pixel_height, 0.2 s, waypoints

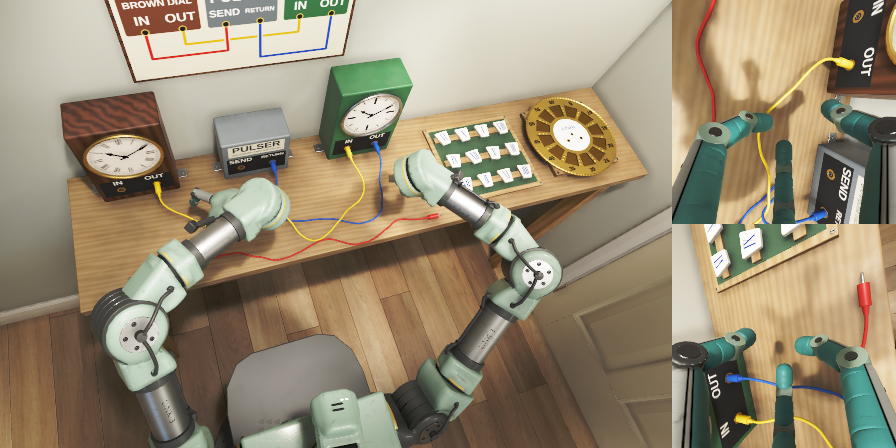R 321 910 573, 26 84 48, -41 54 -73, 38, tips 0 -39 147, 18 11 147, -18 10 147. L -136 908 437, -47 84 28, -73 -55 41, 44, tips 0 48 147, 18 -11 146, -18 -10 146. Base. Camera 995, 13 89 43, 99 -14 0

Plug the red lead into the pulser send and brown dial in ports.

R421186079480531515499t500500500i500500500m500500500 L186229081491469478501t500500499i500500500m501500500 B500500500
